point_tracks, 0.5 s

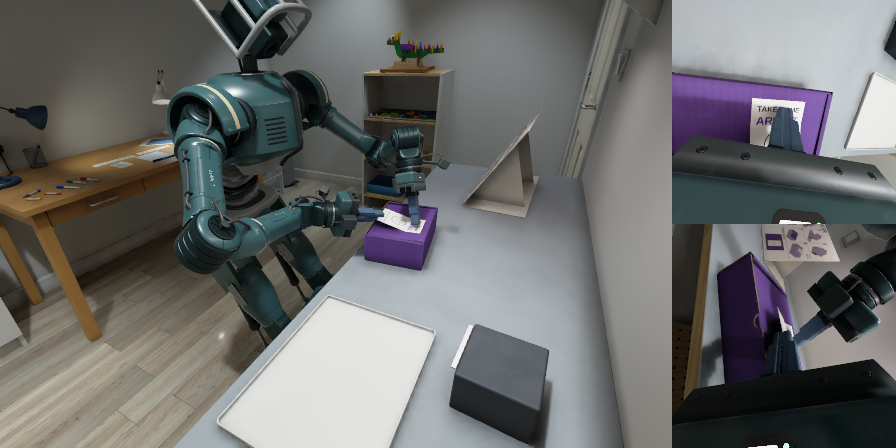R 111 -23 914, 94 1 33, 20 -82 -54, 0. L 203 -9 892, 13 99 5, -47 10 -88, 0. Base. Camera 1278, -3 -89 -46
0: (334.3, 213.4, 0.874)
1: (376.4, 217.5, 0.919)
2: (378.5, 211.1, 0.909)
10: (409.0, 172.5, 0.886)
11: (413.4, 219.7, 0.883)
12: (415.5, 218.9, 0.901)
base: (0.000, 0.000, 0.000)

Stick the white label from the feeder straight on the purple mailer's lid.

0: (328.0, 212.5, 0.869)
1: (370.2, 218.4, 0.917)
2: (373.3, 208.5, 0.900)
10: (409.1, 173.5, 0.888)
11: (413.4, 220.6, 0.885)
12: (415.5, 219.8, 0.903)
